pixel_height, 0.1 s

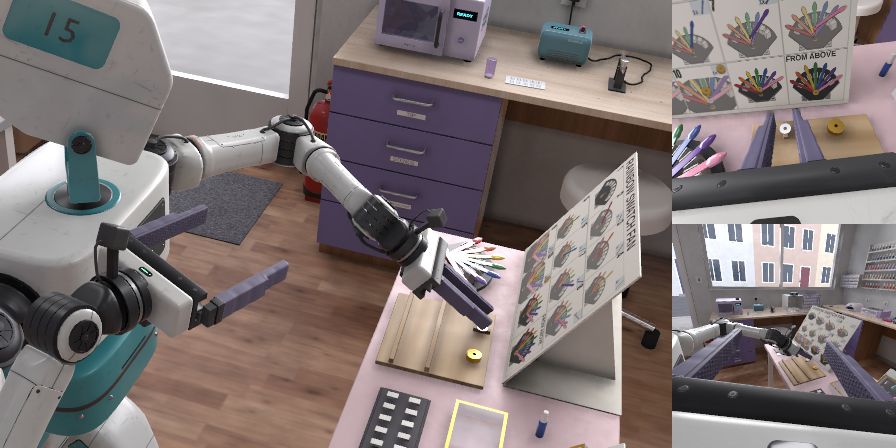R -66 612 905, 61 7 79, 78 12 -62, 128. L 341 916 1196, 79 59 -17, -21 0 -98, 27. Base. Camera 963, 5 53 84, 100 -9 0

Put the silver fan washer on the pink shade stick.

L482316040
